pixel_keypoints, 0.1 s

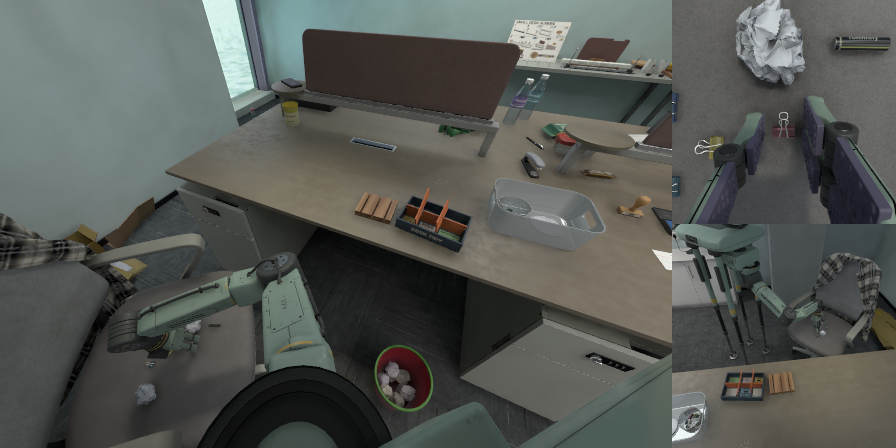R -462 370 746, 0 53 85, 100 -1 0, 28. Base. Camera 1335, 0 -70 -72

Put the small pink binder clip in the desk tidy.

R328669502 B500500500
